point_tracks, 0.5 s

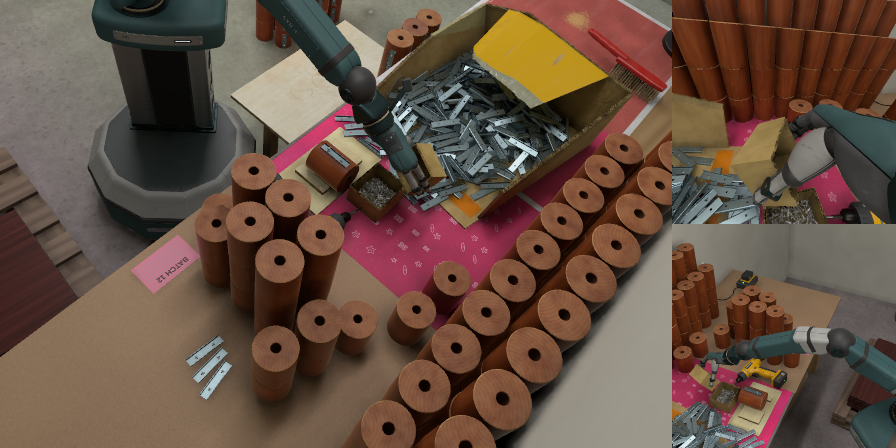R 176 -118 1251, 44 30 84, 26 86 -44, 87, tips 15 -6 125, 21 100 126, 4 92 126. Camera 1829, 13 -51 -85
0: (396.5, 145.9, 1.150)
1: (408.2, 149.1, 1.275)
2: (424.2, 189.3, 1.228)
3: (0.015, -0.006, 0.125)
4: (0.021, 0.100, 0.126)
5: (0.004, 0.092, 0.126)

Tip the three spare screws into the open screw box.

0: (382.7, 147.0, 1.161)
1: (412.2, 145.8, 1.265)
2: (414.8, 185.1, 1.236)
3: (0.015, 0.004, 0.127)
4: (0.021, 0.094, 0.128)
5: (0.005, 0.085, 0.126)
